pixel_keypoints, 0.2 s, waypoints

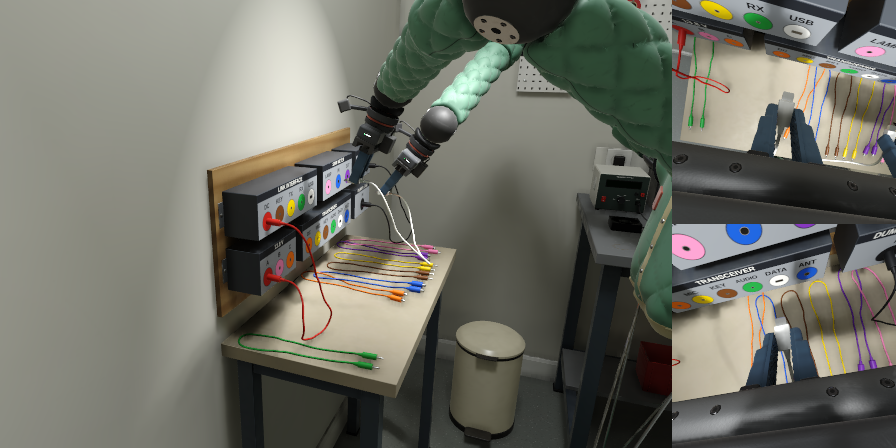R 131 -92 1273, -56 70 44, 36 -27 89, 16. L 46 -105 1085, -36 84 41, 36 -28 89, 16. Base. Camera 1321, 1 -95 -30

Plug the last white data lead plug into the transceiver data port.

R563421521534473526537469515 L528363514509434507506437520 B500500500
